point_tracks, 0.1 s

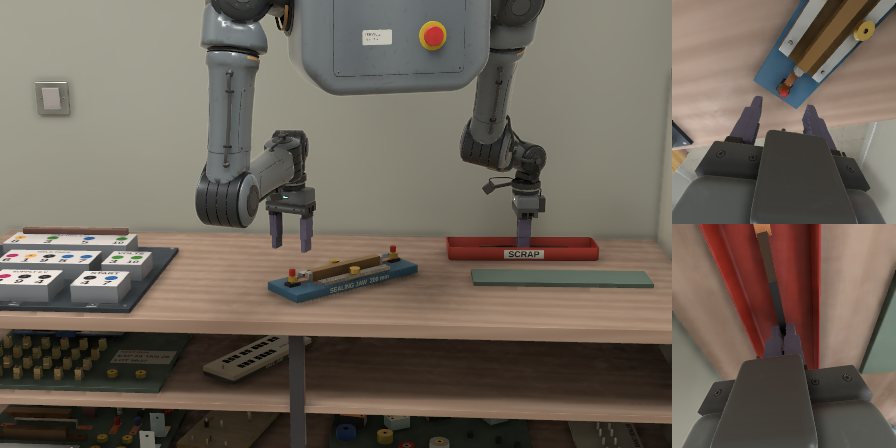R 450 44 2375, 0 96 27, -3 27 -96, 8. L -94 42 2092, 1 96 27, 89 11 -44, 60. Base. Camera 713, -1 -96 -27
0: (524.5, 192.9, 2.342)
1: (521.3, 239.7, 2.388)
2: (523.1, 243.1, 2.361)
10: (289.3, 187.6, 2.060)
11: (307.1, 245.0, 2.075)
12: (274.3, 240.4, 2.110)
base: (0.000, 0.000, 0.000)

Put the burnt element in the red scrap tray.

0: (524.1, 195.1, 2.344)
1: (520.4, 240.8, 2.398)
2: (523.2, 246.2, 2.355)
10: (289.3, 187.7, 2.060)
11: (307.1, 245.1, 2.075)
12: (274.3, 240.5, 2.110)
